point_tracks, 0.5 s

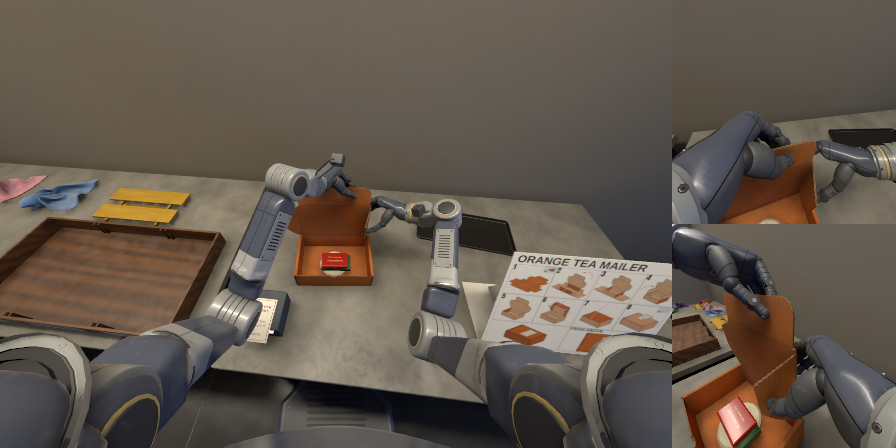R 89 -10 708, -72 53 46, -41 -85 35, 51, tips 15 12 125, 21 78 126, 4 78 125, -13 78 122, -28 81 109. L 47 -86 642, 64 46 61, -1 80 -59, 0, tips 17 -41 124, 22 -53 125, 5 -52 125, -13 -51 121, -27 -51 109. Base. Head 0 52. Camera 1525, 0 -62 -78
0: (395.0, 197.8, 0.654)
1: (368.4, 229.4, 0.696)
2: (358.3, 210.5, 0.721)
3: (0.015, 0.012, 0.125)
4: (0.021, 0.078, 0.126)
5: (0.004, 0.078, 0.125)
6: (-0.013, 0.078, 0.122)
7: (-0.028, 0.081, 0.109)
10: (323.3, 167.2, 0.569)
11: (351.6, 195.5, 0.636)
12: (351.4, 190.4, 0.648)
13: (0.017, -0.041, 0.124)
14: (0.022, -0.053, 0.125)
15: (0.005, -0.052, 0.125)
16: (-0.013, -0.051, 0.121)
17: (-0.027, -0.051, 0.109)
base: (0.000, 0.000, 0.000)
head: (0.000, 0.899)

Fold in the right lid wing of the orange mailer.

0: (402.8, 197.5, 0.655)
1: (375.2, 228.3, 0.698)
2: (365.7, 210.8, 0.721)
3: (0.015, 0.016, 0.124)
4: (0.021, 0.077, 0.125)
5: (0.004, 0.077, 0.125)
7: (-0.028, 0.080, 0.109)
10: (323.8, 168.1, 0.571)
11: (351.9, 196.3, 0.638)
12: (351.6, 191.3, 0.650)
13: (0.020, -0.076, 0.104)
14: (0.019, -0.032, 0.115)
15: (0.005, -0.044, 0.120)
16: (-0.012, -0.045, 0.119)
17: (-0.027, -0.050, 0.108)
